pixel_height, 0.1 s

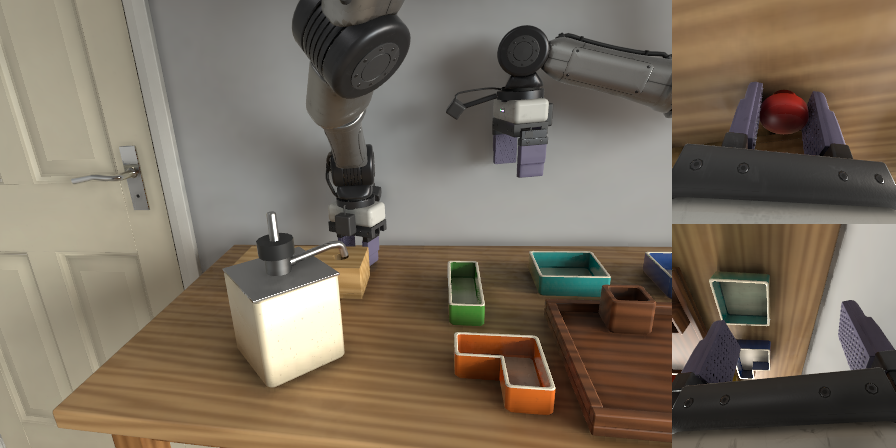R 287 178 748, 0 100 0, -2 0 100, 94. L 16 344 795, 0 100 0, 82 0 -58, 39. Base. Camera 361, -3 33 94, 100 8 0

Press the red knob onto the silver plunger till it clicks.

R516161183 L359254017500500500488 B500500500
